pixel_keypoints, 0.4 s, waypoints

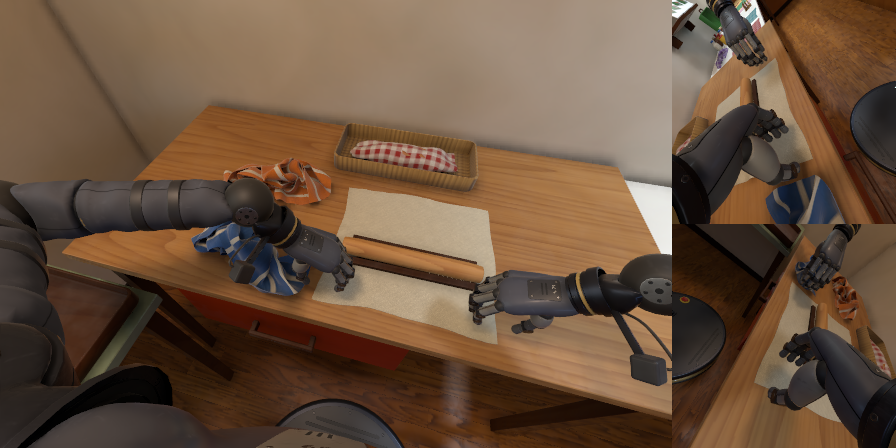R 289 175 517, 0 61 79, -94 -26 20, 50, tips 15 14 124, 21 79 125, 4 79 125, -13 80 122, -27 81 109. L -28 113 566, 0 61 79, -99 -12 10, 48, tips 15 -16 124, 21 -79 125, 4 -79 125, -13 -80 122, -28 -82 109. Base. Head 15 52. Camera 1408, 0 -62 -79

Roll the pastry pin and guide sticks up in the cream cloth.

R692605508676655508639637506t500500500i500500500m500499500r500500500l500500500 L484537503468583503505591502t500501500i500500500m500500500r500500500l500499500 B500500500
